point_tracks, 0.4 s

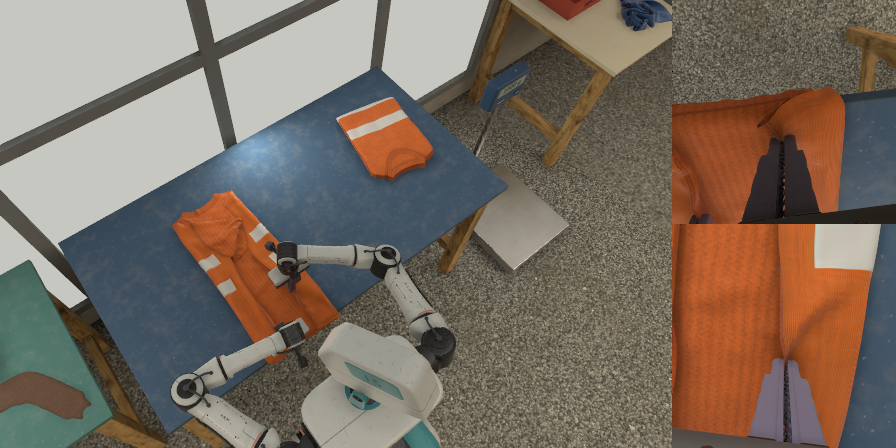R -153 216 1772, -3 49 87, 79 -52 32, 3. L -177 371 1668, -22 26 94, -77 54 -33, 3. Base. Camera 1684, 3 -49 -87
0: (288.5, 271.7, 1.668)
1: (287.6, 288.1, 1.768)
2: (293.0, 284.4, 1.776)
10: (284.9, 336.5, 1.556)
11: (277.2, 340.7, 1.665)
12: (282.9, 336.3, 1.672)
base: (0.000, 0.000, 0.000)

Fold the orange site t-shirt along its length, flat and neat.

0: (286.1, 273.7, 1.666)
1: (285.6, 289.7, 1.767)
2: (290.4, 286.4, 1.773)
10: (286.7, 335.4, 1.562)
11: (279.3, 339.1, 1.672)
12: (284.4, 335.4, 1.679)
